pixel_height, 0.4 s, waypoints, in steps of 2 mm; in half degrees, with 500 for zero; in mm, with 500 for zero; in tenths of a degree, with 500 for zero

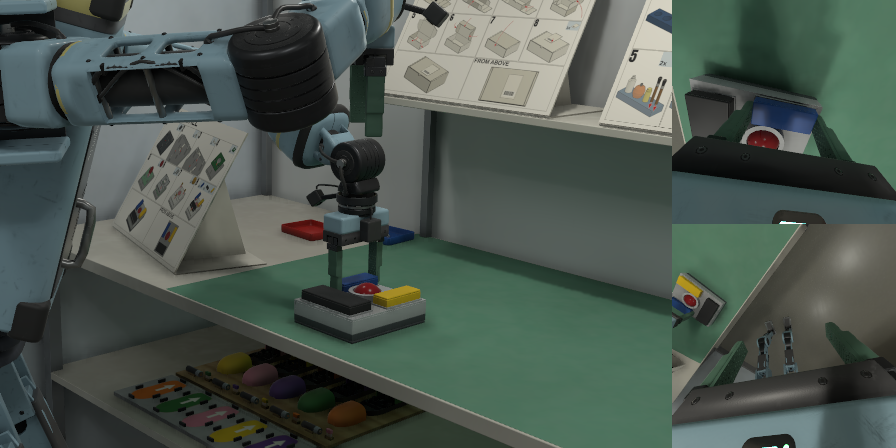R 41 190 1355, 0 100 0, 14 0 -99, 110. L 44 525 1780, 1 100 1, 73 -1 68, 79. Base. Camera 1362, 0 23 97, 100 -2 0

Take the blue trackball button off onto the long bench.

R364119586 L354280417505500486488 B500500500
